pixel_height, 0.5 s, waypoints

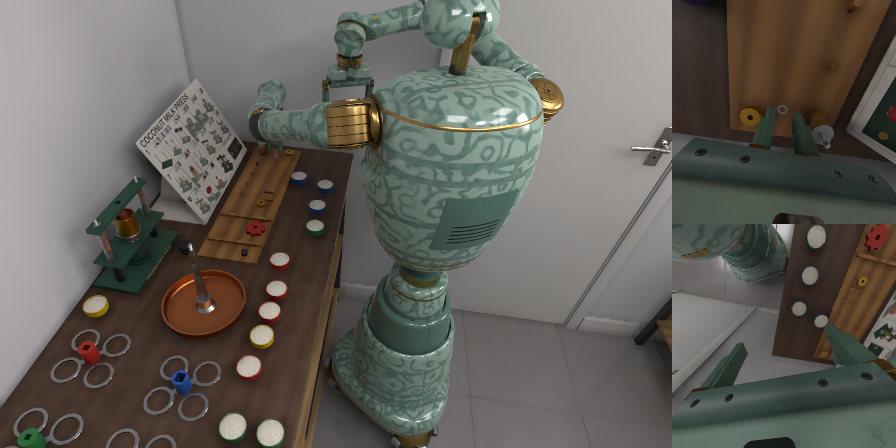R 55 578 1137, 1 100 0, -96 1 -27, 110. L -184 849 1344, 0 100 0, -98 0 19, 24. Base. Camera 892, 3 67 74, 100 -4 0

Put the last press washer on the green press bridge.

R346107314 L275153019500500500500 B500500500
